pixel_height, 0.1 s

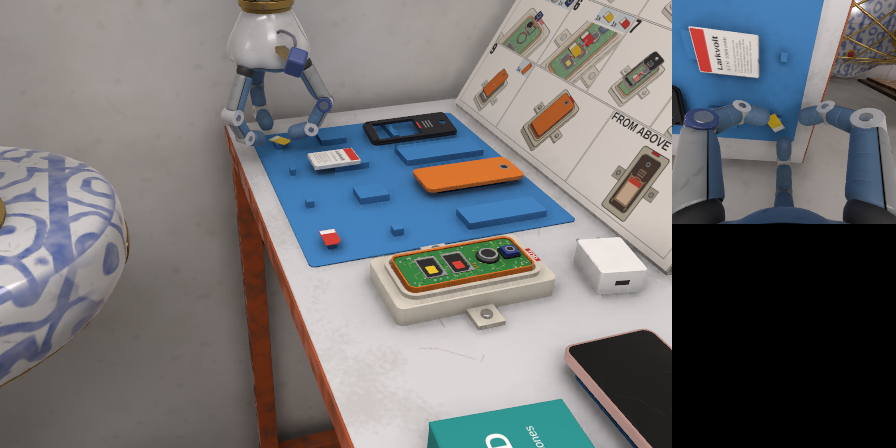R -76 319 720, -1 100 -1, -99 -1 12, 35, tips 0 -26 133, 22 12 133, -22 13 132. Camera 337, 0 52 85, 100 1 0

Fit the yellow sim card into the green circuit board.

R273143009500500500501t500500500i500500500m500500500
